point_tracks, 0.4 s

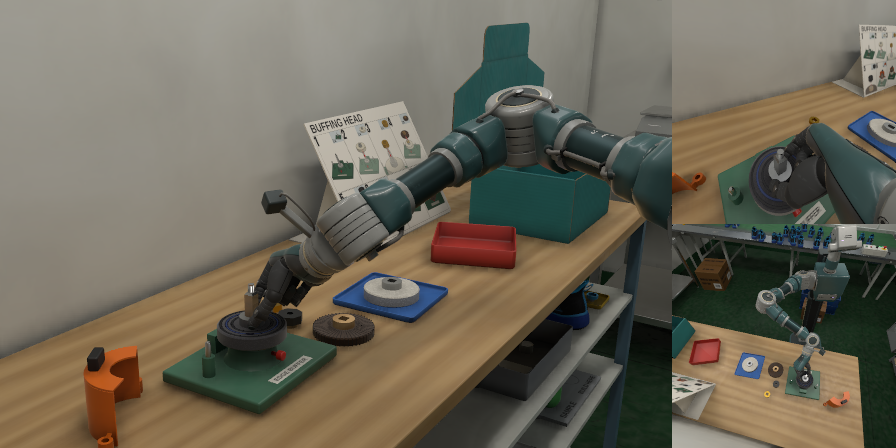R -117 127 1098, -56 81 15, -16 -29 94, 17, tips 15 24 124, 15 69 125, 6 43 67, -10 40 59, -21 39 54. Base. Camera 538, 1 -96 -29
0: (299.5, 244.1, 1.080)
1: (253.9, 317.4, 1.080)
2: (252.2, 307.1, 1.115)
3: (0.015, 0.024, 0.124)
4: (0.015, 0.069, 0.125)
5: (0.006, 0.043, 0.067)
6: (-0.010, 0.040, 0.059)
7: (-0.021, 0.039, 0.054)
base: (0.000, 0.000, 0.000)

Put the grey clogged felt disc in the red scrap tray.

0: (299.3, 215.5, 1.067)
1: (252.8, 287.7, 1.075)
2: (251.8, 281.9, 1.096)
3: (0.016, 0.042, 0.120)
4: (0.017, 0.051, 0.120)
5: (0.006, 0.044, 0.063)
6: (-0.010, 0.041, 0.057)
7: (-0.021, 0.040, 0.052)
